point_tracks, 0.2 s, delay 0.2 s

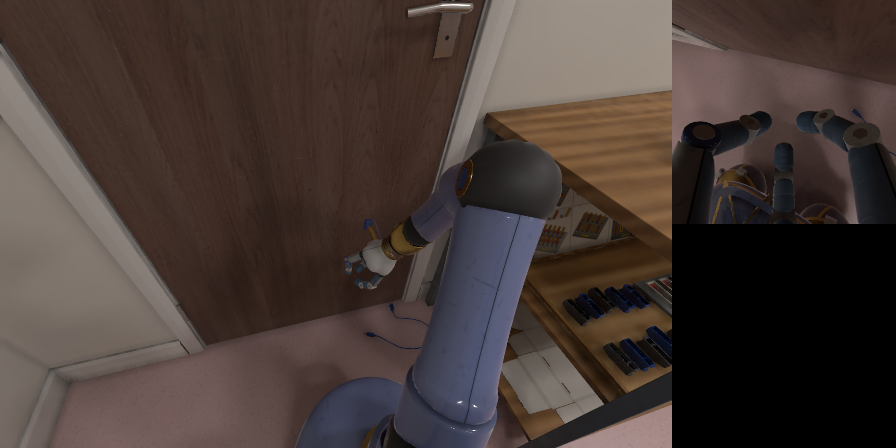R 55 134 819, -50 49 71, 86 38 35, 26, tips 0 -21 147, 18 11 147, -18 10 147. Base. Head -15 44. Camera 1109, 0 -72 -69
0: (382.2, 253.6, 0.734)
1: (348.0, 269.4, 0.811)
2: (362.1, 274.9, 0.827)
3: (0.000, -0.021, 0.147)
4: (0.018, 0.011, 0.147)
5: (-0.018, 0.010, 0.147)
base: (0.000, 0.000, 0.000)
head: (-0.263, 0.765)

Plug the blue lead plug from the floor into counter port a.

0: (404.3, 276.3, 0.806)
1: (368.3, 284.6, 0.882)
2: (379.8, 292.1, 0.897)
4: (0.019, 0.011, 0.147)
5: (-0.017, 0.010, 0.147)
